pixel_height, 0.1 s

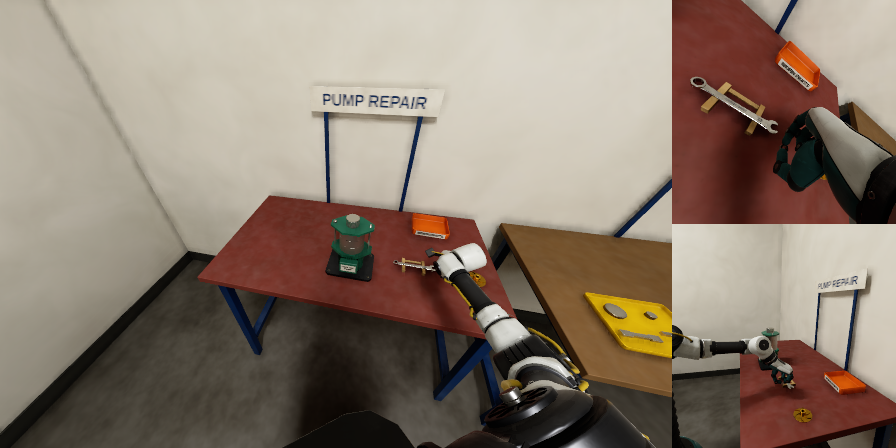R 405 683 560, 0 100 -1, 28 1 96, 1, tips 19 36 107, 19 59 108, 6 45 62, -10 43 56, -22 42 51. Base. Camera 733, 0 62 78, 100 0 0

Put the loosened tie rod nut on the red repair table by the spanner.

R443278016500500500499t502525481i506474479m500499501r500499500l500500500 B500500500
